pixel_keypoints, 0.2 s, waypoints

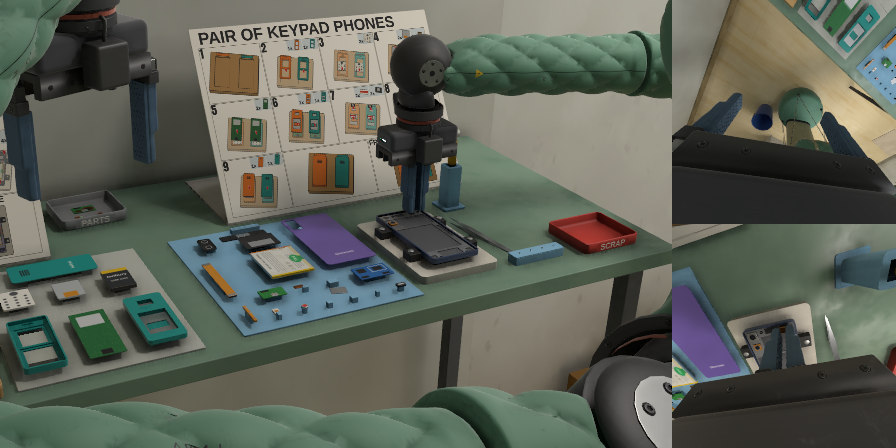R 116 -32 1456, -2 91 41, 89 -17 42, 7. L -212 -50 838, -2 91 41, 64 -30 71, 110. Camera 604, 3 -91 -41

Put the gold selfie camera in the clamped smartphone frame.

R580357501569472502583469501
